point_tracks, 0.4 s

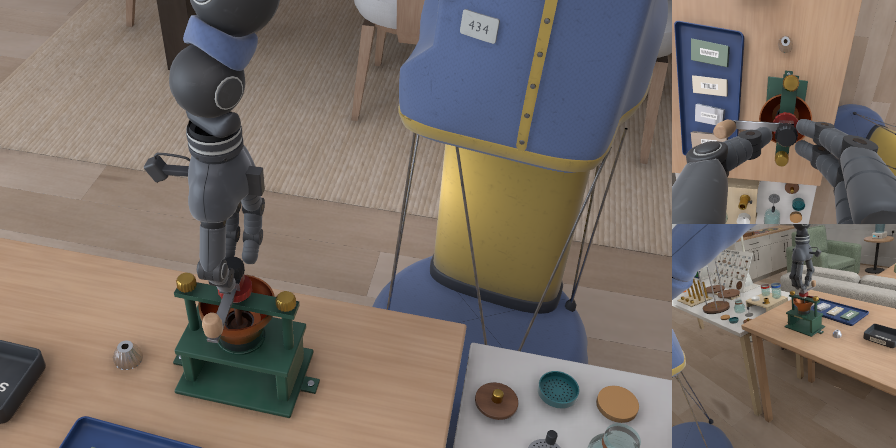R -130 49 996, 1 74 67, 20 -66 73, 30, tips 0 -27 177, 15 26 178, -15 26 178. Camera 925, 0 -74 -67
0: (220.9, 187.4, 0.915)
1: (224.6, 276.3, 0.977)
2: (236.7, 248.4, 1.014)
3: (0.000, -0.027, 0.177)
4: (0.015, 0.026, 0.178)
5: (-0.015, 0.026, 0.178)

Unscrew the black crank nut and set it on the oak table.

0: (218.8, 187.0, 0.916)
1: (211.1, 269.5, 0.987)
2: (246.9, 253.3, 1.007)
